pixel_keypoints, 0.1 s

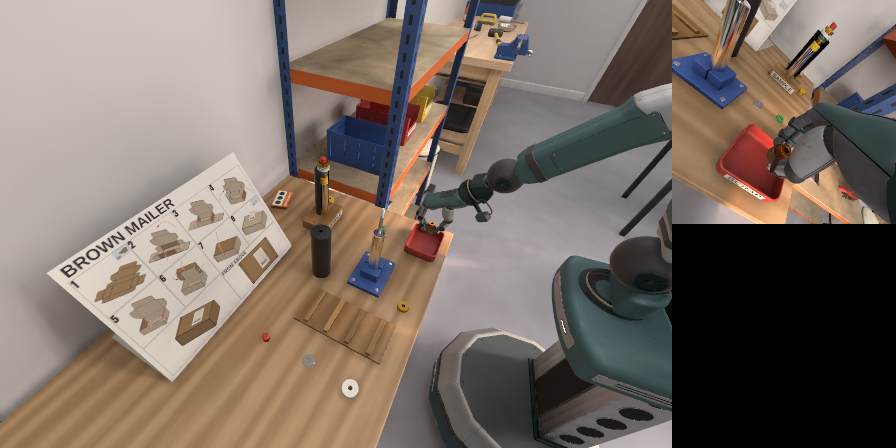R 264 8 840, -3 72 70, -85 -38 36, 18, tips 15 28 124, 24 62 125, 7 61 125. Base. Camera 1440, 3 -72 -70

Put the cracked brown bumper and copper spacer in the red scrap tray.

R604453504597507507588502500t501508498i499495498m500494498 B500500500
